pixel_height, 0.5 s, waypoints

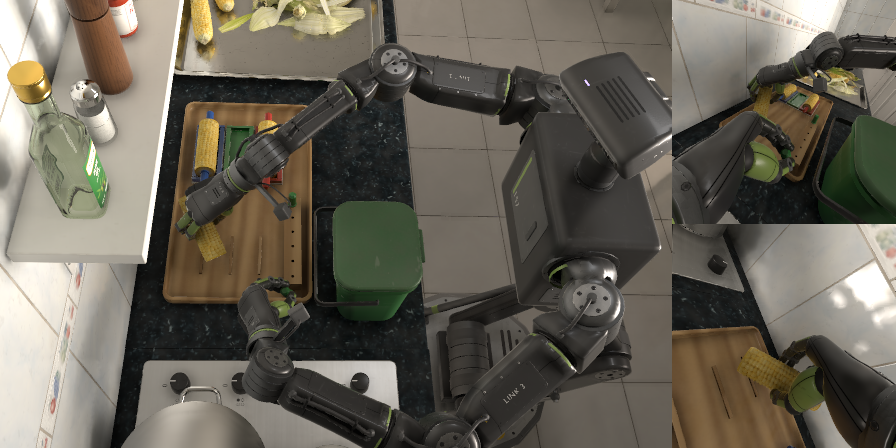R -185 1126 662, -26 96 13, -80 -13 -59, 39, tips 15 23 124, 23 77 125, 6 76 125, -10 42 57, -22 41 51. L -17 1081 502, 47 65 59, 76 5 -65, 8, tips 15 -35 124, 24 -56 125, 7 -60 126, -11 -43 56, -22 -42 51. Base. Camera 1227, 6 86 51, 100 -7 0

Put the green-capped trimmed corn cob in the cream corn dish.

R216215117529467504485t503531490i499484497m500487496r500501499l500500500 L270273172515494490492t500482494i498506498m499512495r500500500l501501501 B500500500
